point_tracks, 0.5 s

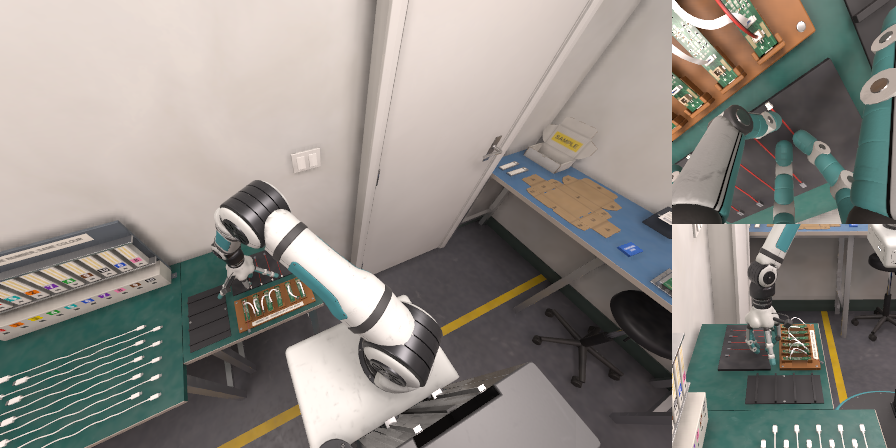R -361 227 964, -2 61 79, -41 -72 55, 19, tips 0 -17 147, 109 -35 133, 10 14 147, -10 14 147, -111 -36 131. Base. Camera 1731, 0 -63 -77
0: (237.9, 264.4, 0.869)
1: (247.8, 282.4, 0.953)
2: (245.9, 274.3, 0.974)
3: (0.000, -0.017, 0.147)
4: (0.109, -0.035, 0.133)
5: (0.010, 0.014, 0.147)
6: (-0.010, 0.014, 0.147)
7: (-0.111, -0.036, 0.131)
base: (0.000, 0.000, 0.000)

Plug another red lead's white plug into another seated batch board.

0: (238.8, 265.6, 0.879)
1: (248.8, 283.2, 0.963)
2: (247.0, 275.3, 0.984)
4: (0.113, -0.036, 0.129)
7: (-0.113, -0.037, 0.129)
base: (0.000, 0.000, 0.001)
